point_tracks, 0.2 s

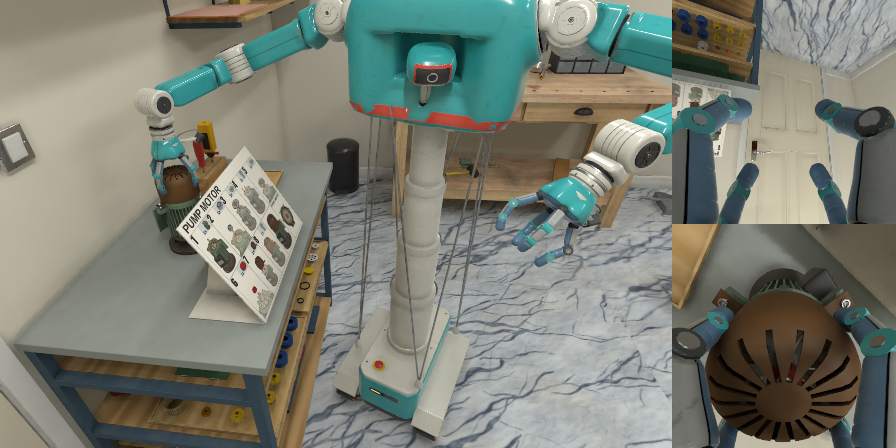R -443 -121 1088, 3 83 56, -26 54 -80, 103, tips 0 -59 124, 58 0 124, 0 58 123, -59 0 124. L 315 31 667, -65 71 26, 69 70 -19, 70, tips 0 42 123, 42 0 123, 0 -41 123, -42 0 123. Base. Camera 1528, -3 -83 -56
0: (163.6, 138.4, 1.022)
1: (187.9, 169.8, 1.138)
2: (161.7, 190.1, 1.039)
3: (0.000, -0.059, 0.124)
4: (0.058, 0.000, 0.124)
5: (0.000, 0.058, 0.123)
6: (-0.059, 0.000, 0.124)
10: (577.8, 189.4, 0.636)
11: (541.3, 260.3, 0.658)
12: (500.2, 223.0, 0.675)
13: (0.000, 0.042, 0.123)
14: (0.042, 0.000, 0.123)
15: (0.000, -0.041, 0.123)
16: (-0.042, 0.000, 0.123)
base: (0.000, 0.000, 0.000)

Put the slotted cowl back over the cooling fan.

0: (163.8, 139.4, 1.023)
1: (186.5, 171.8, 1.133)
2: (163.6, 189.7, 1.047)
3: (0.000, -0.032, 0.123)
4: (0.013, -0.004, 0.116)
5: (0.000, 0.012, 0.116)
6: (-0.013, -0.004, 0.117)
10: (577.9, 189.4, 0.636)
11: (541.5, 260.3, 0.658)
12: (500.3, 222.8, 0.675)
15: (0.000, -0.042, 0.123)
